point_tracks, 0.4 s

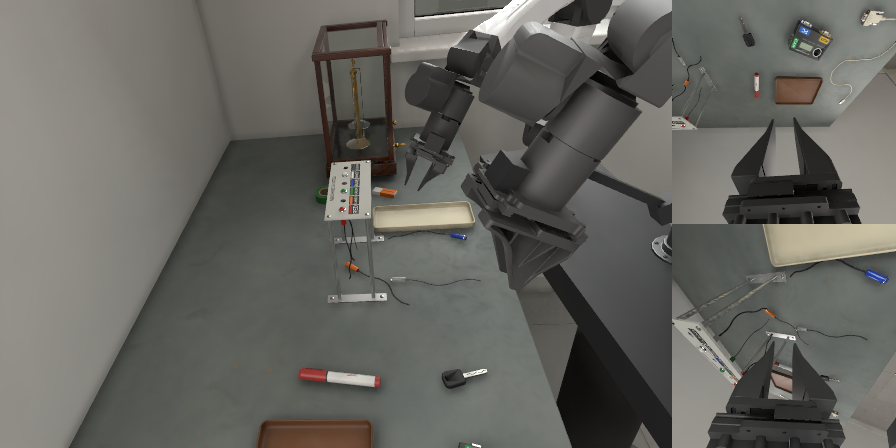R 154 -82 933, -37 85 36, 90 43 -9, 25. L 190 52 503, -40 76 50, 9 58 -81, 25. Camera 1445, -11 -81 -58
0: (440.6, 125.0, 0.889)
1: (402.7, 176.9, 0.935)
2: (423.5, 186.4, 0.931)
10: (589.8, 180.2, 0.443)
11: (522.5, 286.2, 0.485)
12: (505.7, 258.2, 0.521)

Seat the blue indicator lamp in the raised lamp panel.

0: (448.4, 135.9, 0.894)
1: (416.1, 189.6, 0.945)
2: (437.2, 195.1, 0.949)
10: (590.3, 180.3, 0.443)
11: (522.7, 286.2, 0.485)
12: (505.9, 258.2, 0.521)
